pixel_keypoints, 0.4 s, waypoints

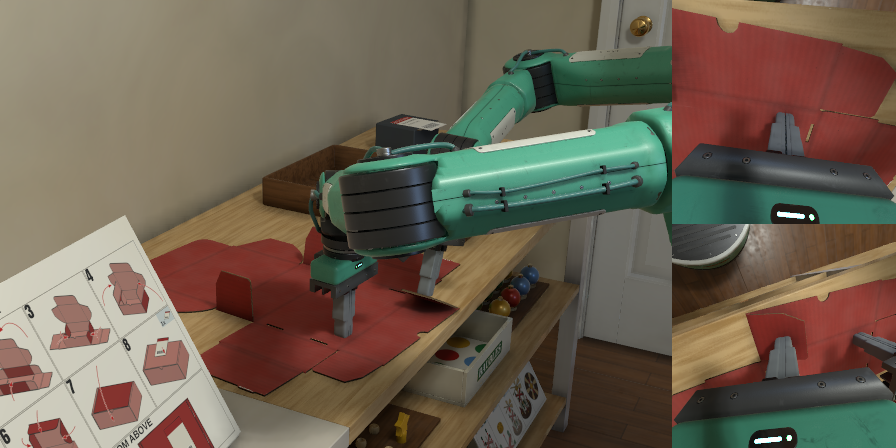R 142 100 1536, -21 98 8, -52 -4 -85, 0. L 11 154 1450, -2 93 35, -57 28 -77, 0. Base. Camera 664, 2 -94 -35

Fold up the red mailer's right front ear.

R588496500577605505572607505 L508550502502665500511656503 B500500500
